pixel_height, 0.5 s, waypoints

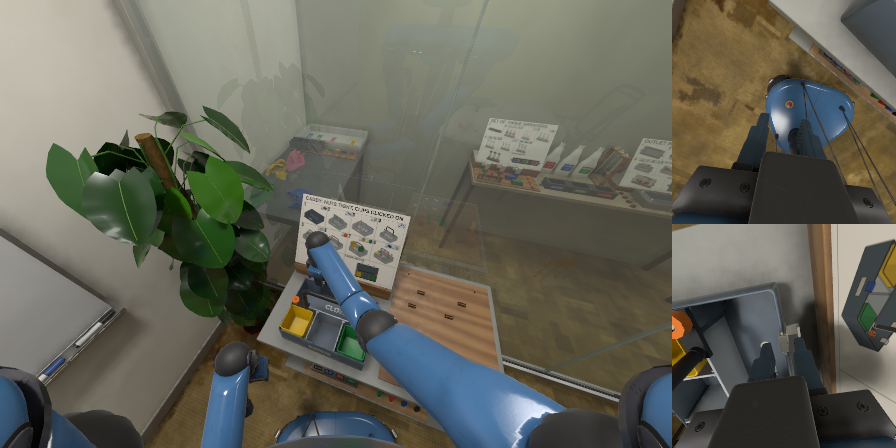R -59 771 467, 0 100 0, 34 0 94, 26. L -234 804 155, 0 100 5, 100 0 10, 36. Base. Camera 936, 0 71 71, 100 0 0

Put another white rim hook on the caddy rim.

R363297180502499501500 L258375132 B500500500
